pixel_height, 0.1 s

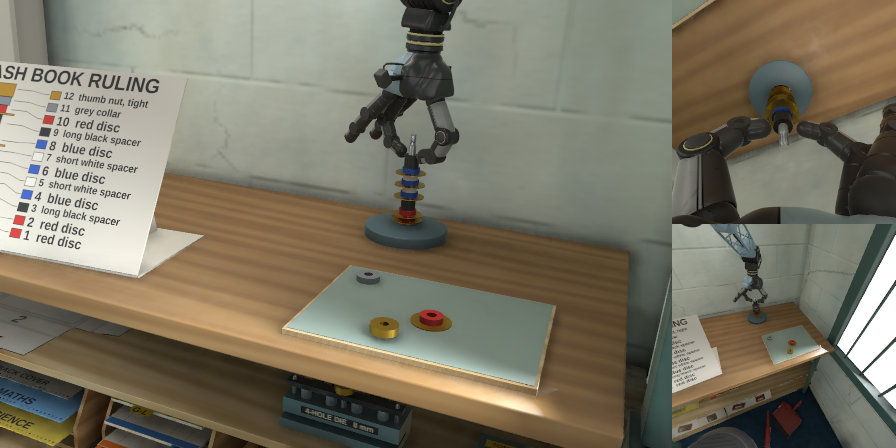R 139 245 1105, -2 100 4, -64 -5 77, 31, tips 0 -28 157, 30 124 157, 0 26 160, -30 124 157. Base. Camera 385, 1 32 95, 100 -5 0

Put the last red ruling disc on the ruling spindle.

R412133180500500500502t500498501m500501500r500500500 B500500500
